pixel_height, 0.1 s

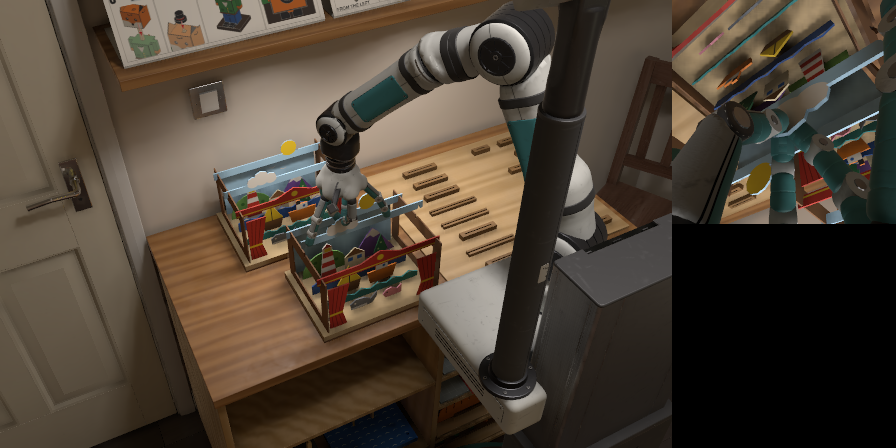R -18 978 1138, 1 100 6, -43 -5 90, 1, tips 0 -8 145, 93 -31 144, 6 7 147, -6 6 146, -89 -29 145. Base. Camera 1213, -2 66 75, 100 3 0

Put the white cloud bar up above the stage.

R343219229501500500499t500505497i501500500m493493495r508492493l500500500 B500500500
